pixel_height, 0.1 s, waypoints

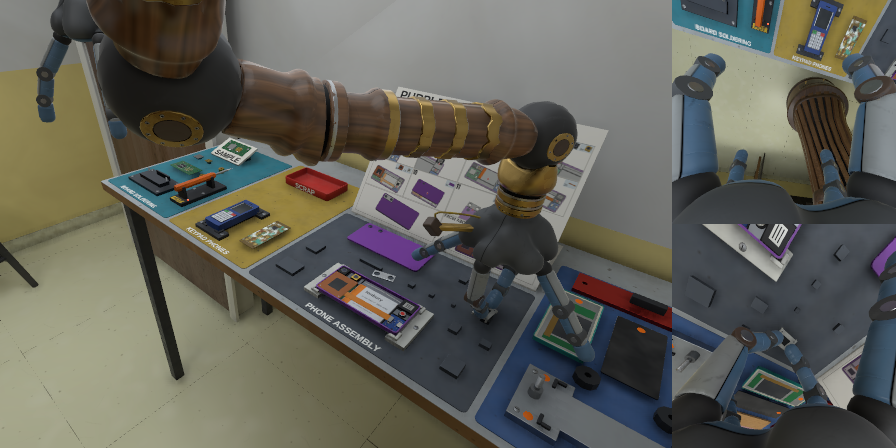R 260 439 477, 2 100 2, 75 -3 66, 11, tips 0 -15 179, 144 0 159, 0 15 178, -145 0 159. L -353 200 675, 0 100 0, 93 0 36, 195, tips 0 110 179, 110 0 179, 0 -110 179, -110 0 179. Camera 469, 2 53 85, 100 -3 0

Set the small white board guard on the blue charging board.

R479299039499500501498t500501500i498500502m500499499r501500501 L122106269500501500500
